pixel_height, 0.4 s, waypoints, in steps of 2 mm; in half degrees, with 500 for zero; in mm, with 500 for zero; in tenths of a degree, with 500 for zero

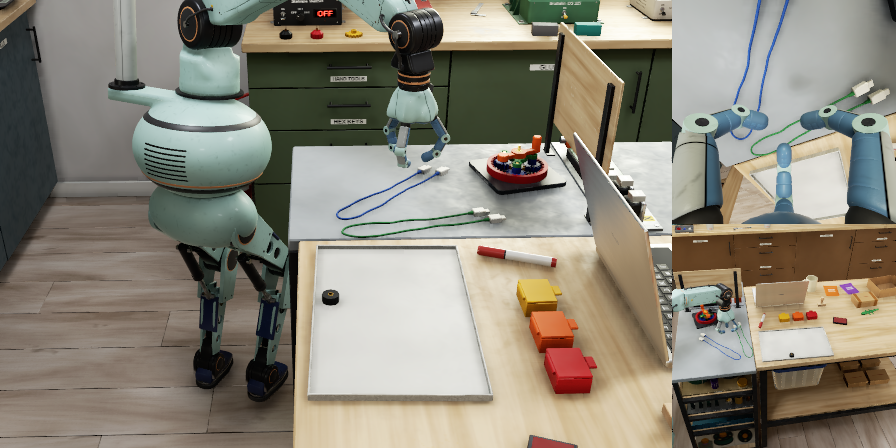R 140 646 1422, 0 100 -1, 61 -1 -80, 39, tips 0 -27 133, 24 14 133, -23 14 132. Base. Camera 1621, 0 48 88, 100 0 0

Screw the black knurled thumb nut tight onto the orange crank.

R409161487500500500501i500500500m500500500 B440503500
